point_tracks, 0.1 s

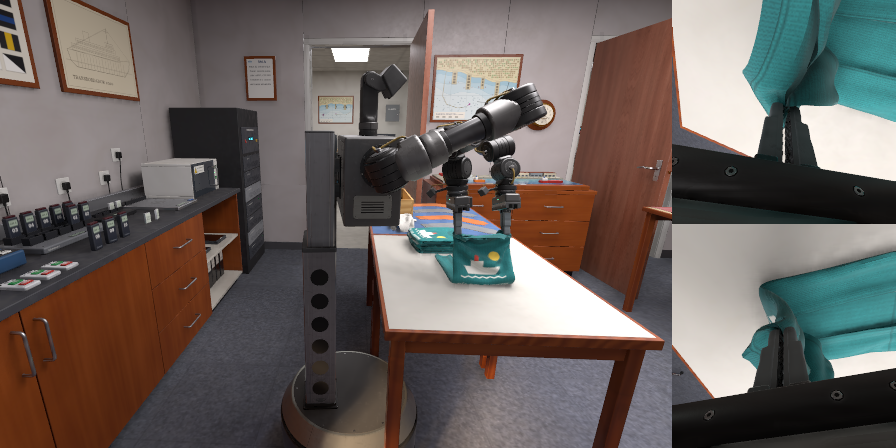R 413 22 1159, 7 98 17, 6 -17 98, 2. L 573 24 1154, -2 100 -5, 5 5 100, 5. Base. Camera 509, 0 -96 -27
0: (456.2, 194.3, 1.138)
1: (457.6, 230.1, 1.148)
2: (455.7, 228.9, 1.169)
10: (504.3, 194.9, 1.160)
11: (502.9, 230.3, 1.166)
12: (506.2, 230.1, 1.141)
base: (0.000, 0.000, 0.000)

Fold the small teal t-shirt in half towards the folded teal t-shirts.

0: (452.2, 195.4, 1.162)
1: (453.9, 230.7, 1.167)
2: (452.0, 229.5, 1.191)
10: (499.5, 196.3, 1.183)
11: (498.5, 231.0, 1.186)
12: (501.4, 230.7, 1.163)
base: (0.000, 0.000, 0.001)
